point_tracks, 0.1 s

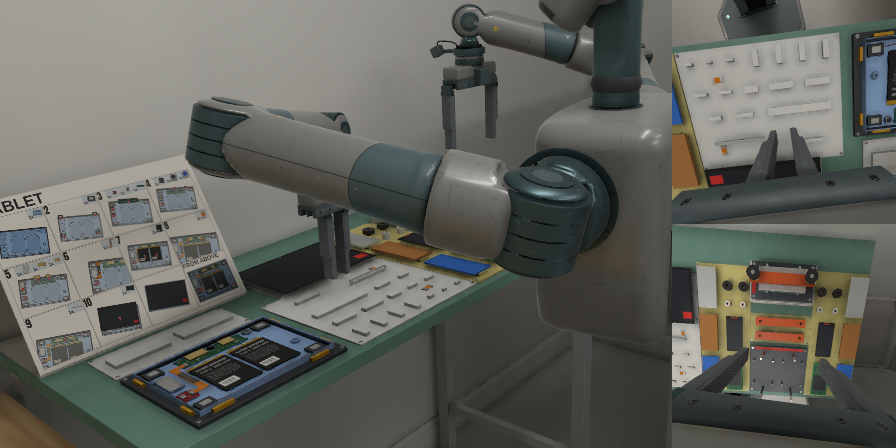R 307 -195 1733, 8 95 29, 76 -25 60, 128. L 2 85 1428, 8 96 28, -69 26 -68, 24. Base. Camera 548, -8 -95 -29
0: (469.0, 84.0, 1.698)
1: (448.5, 143.2, 1.689)
2: (491.1, 131.5, 1.778)
10: (331.2, 206.5, 1.394)
11: (328.1, 271.8, 1.413)
12: (344.2, 264.8, 1.443)
base: (0.000, 0.000, 0.000)

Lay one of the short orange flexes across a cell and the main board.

0: (468.8, 84.0, 1.698)
1: (448.4, 143.3, 1.689)
2: (491.0, 131.6, 1.778)
10: (348.7, 196.4, 1.451)
11: (345.4, 259.3, 1.471)
12: (360.4, 252.7, 1.501)
